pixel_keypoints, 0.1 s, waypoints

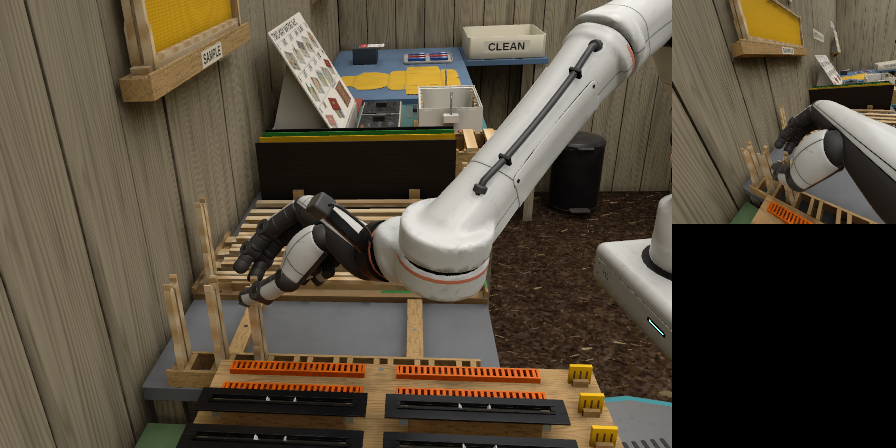R -106 71 781, -73 56 40, -6 -63 77, 27, tips 21 42 176, 34 90 178, 9 91 178, -14 57 94, -30 56 85. Base. Camera 537, -5 -91 -42

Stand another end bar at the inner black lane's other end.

R483506501415601503417566498t501506499i500497499m500497499r500501498l500500498 B500500500
